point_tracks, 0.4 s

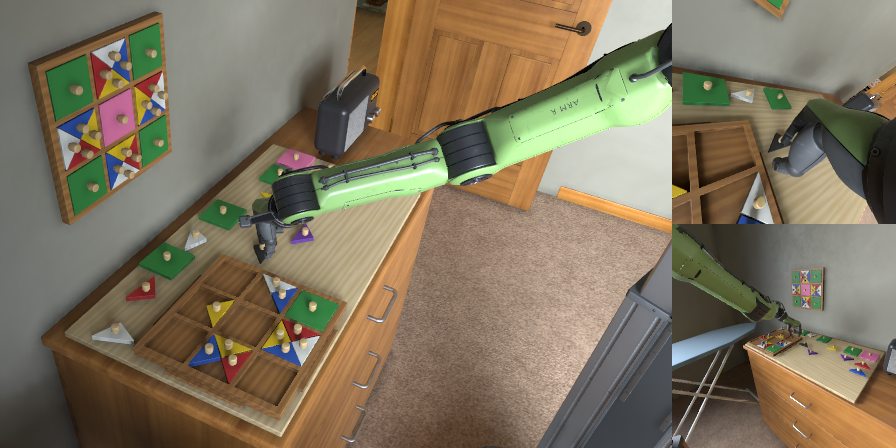R -135 40 1109, -12 75 65, -35 -64 68, 13, tips 15 27 124, 15 66 125, 7 44 74, -10 40 66. Base. Camera 802, 11 -78 -61
0: (266.4, 194.8, 1.031)
1: (266.2, 250.0, 1.098)
2: (261.7, 238.5, 1.120)
3: (0.015, 0.027, 0.124)
4: (0.015, 0.066, 0.125)
5: (0.007, 0.044, 0.074)
6: (-0.010, 0.040, 0.066)
base: (0.000, 0.000, 0.000)

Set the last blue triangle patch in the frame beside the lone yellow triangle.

0: (266.5, 194.8, 1.032)
1: (266.3, 249.9, 1.099)
2: (261.8, 238.3, 1.121)
6: (-0.010, 0.040, 0.065)
base: (0.032, -0.003, -0.192)
